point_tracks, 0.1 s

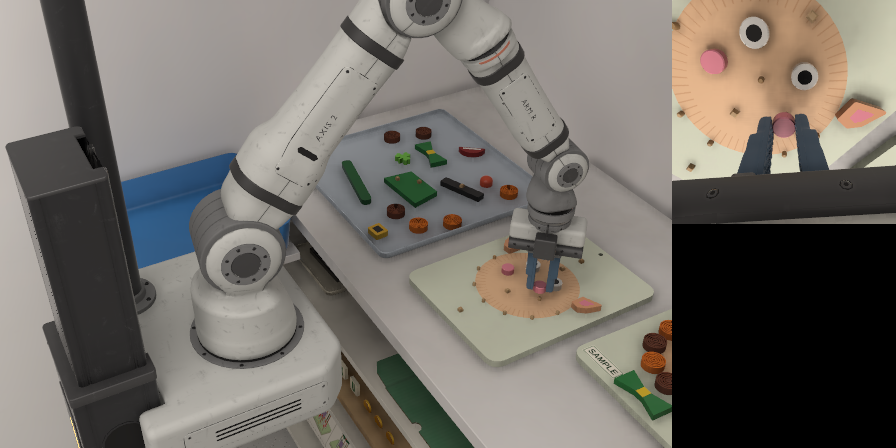R 326 92 1431, 2 81 58, 96 15 -24, 19. Base. Camera 1808, -3 -81 -58
0: (548.4, 219.2, 1.361)
1: (527.2, 278.5, 1.436)
2: (552.2, 282.5, 1.426)
base: (0.000, 0.000, 0.000)

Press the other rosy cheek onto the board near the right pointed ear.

0: (549.1, 220.9, 1.360)
1: (534.1, 281.2, 1.433)
2: (546.9, 283.3, 1.428)
